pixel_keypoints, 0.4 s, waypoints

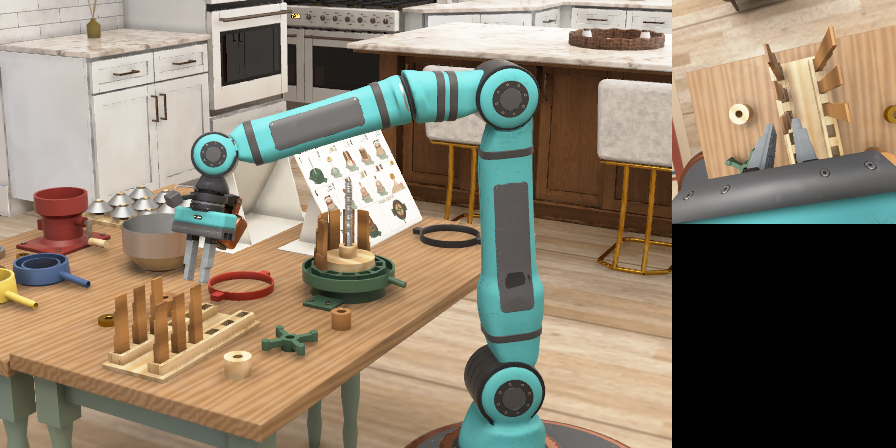R -257 95 1969, -15 99 -1, -88 -13 46, 23. Camera 798, 0 -96 -28

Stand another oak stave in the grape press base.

R372496503
